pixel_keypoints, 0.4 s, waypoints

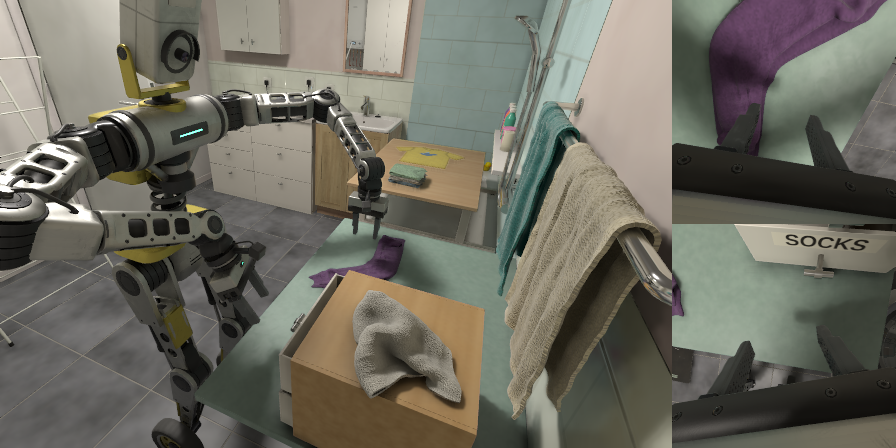R -169 174 745, 40 80 44, -5 50 -87, 73. L 91 26 1070, -4 87 50, -92 -23 32, 54. Base. Camera 1466, 4 -87 -50

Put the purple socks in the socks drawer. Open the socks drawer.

R401610454445641450436694443 L538470483520522471547522497 B500500500
